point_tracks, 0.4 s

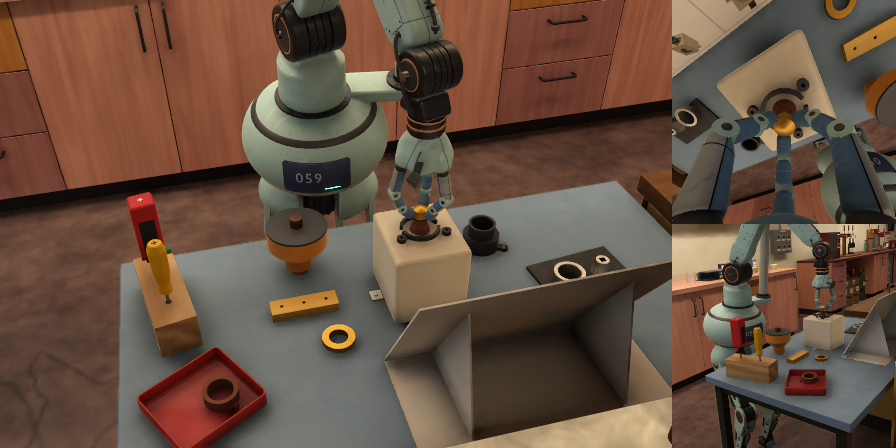R 143 -27 1176, 3 79 61, -70 -42 58, 23, tips 0 -18 147, 17 10 147, -17 10 146. Base. Camera 886, -3 -79 -61
0: (423.9, 145.5, 1.103)
1: (430.2, 212.2, 1.164)
2: (410.7, 201.8, 1.189)
3: (0.000, -0.018, 0.147)
4: (0.017, 0.010, 0.147)
5: (-0.017, 0.010, 0.146)
base: (0.000, 0.000, 0.000)

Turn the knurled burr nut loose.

0: (423.9, 145.9, 1.104)
1: (427.9, 208.2, 1.174)
2: (412.9, 206.6, 1.179)
3: (0.000, -0.011, 0.143)
4: (0.007, 0.004, 0.142)
5: (-0.008, 0.005, 0.142)
